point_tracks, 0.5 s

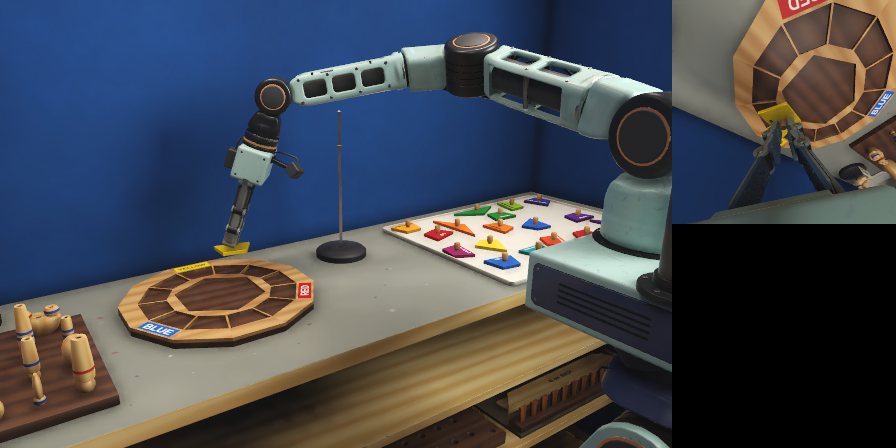R -201 21 1107, -32 90 28, -4 28 -96, 12. Base. Camera 448, -2 -95 -30
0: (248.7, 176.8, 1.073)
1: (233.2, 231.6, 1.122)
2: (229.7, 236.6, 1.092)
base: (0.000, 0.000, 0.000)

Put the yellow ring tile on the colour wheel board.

0: (211.8, 189.0, 1.098)
1: (195.7, 243.7, 1.136)
2: (194.6, 247.0, 1.117)
